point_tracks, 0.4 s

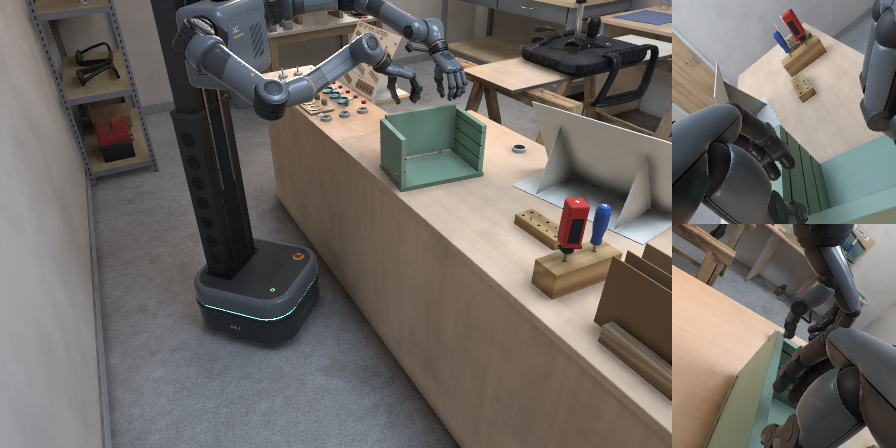R 224 -409 1692, 19 81 55, 97 -24 2, 30, tips 17 24 123, 26 70 124, 6 70 124, -15 71 121. L 364 -424 1703, 11 89 43, -47 -34 82, 31, tips 17 -23 123, 26 -70 125, 6 -70 124, -15 -70 121. Base. Camera 814, -6 -84 -54
0: (399.4, 60.9, 1.626)
1: (396.4, 99.1, 1.692)
2: (411.3, 95.5, 1.693)
3: (0.017, 0.024, 0.123)
4: (0.026, 0.070, 0.124)
5: (0.006, 0.070, 0.124)
6: (-0.015, 0.071, 0.121)
10: (445.5, 55.6, 1.651)
11: (441.3, 92.5, 1.724)
12: (451.3, 94.6, 1.682)
13: (0.017, -0.023, 0.123)
14: (0.026, -0.070, 0.125)
15: (0.006, -0.070, 0.124)
16: (-0.015, -0.070, 0.121)
base: (0.000, 0.000, 0.000)

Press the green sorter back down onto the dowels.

0: (399.5, 61.1, 1.625)
1: (396.4, 99.2, 1.691)
2: (411.4, 95.6, 1.692)
4: (0.025, 0.070, 0.124)
5: (0.006, 0.071, 0.124)
10: (445.8, 56.1, 1.650)
11: (441.6, 92.9, 1.723)
12: (451.6, 95.0, 1.682)
14: (0.025, -0.070, 0.125)
15: (0.006, -0.071, 0.124)
16: (-0.014, -0.070, 0.121)
